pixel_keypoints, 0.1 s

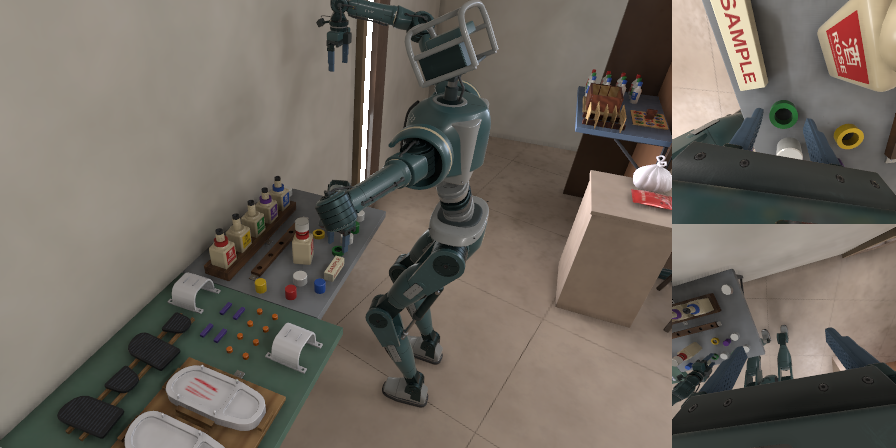R 9 -599 1738, -1 81 58, 42 -52 74, 110. L 7 67 1538, -2 82 58, -69 -43 58, 57. Base. Camera 985, 1 -81 -58

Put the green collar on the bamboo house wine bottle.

R502209500 L502490506 B500500500
